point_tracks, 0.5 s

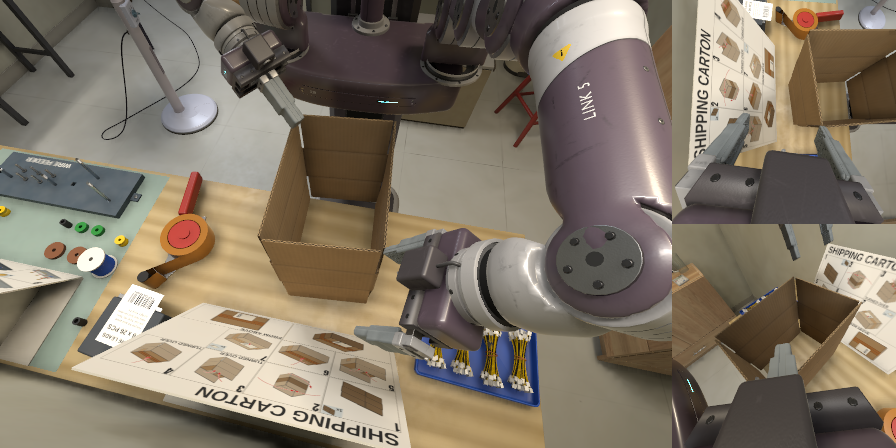R -68 -173 496, 59 79 19, -72 62 -30, 0. L 57 81 360, -47 24 85, 39 -81 44, 94. Base. Camera 680, -1 -48 -88
0: (245.1, 50.4, 0.473)
1: (297.6, 113.4, 0.499)
2: (288.1, 119.7, 0.493)
10: (470.1, 284.9, 0.259)
11: (398.0, 250.7, 0.386)
12: (367.1, 338.7, 0.335)
base: (0.000, 0.000, 0.000)

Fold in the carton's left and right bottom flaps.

0: (246.5, 50.5, 0.472)
1: (299.1, 113.5, 0.498)
2: (289.6, 119.8, 0.492)
10: (473.3, 286.0, 0.258)
11: (399.8, 251.2, 0.385)
12: (369.1, 339.5, 0.335)
base: (-0.016, -0.039, 0.044)
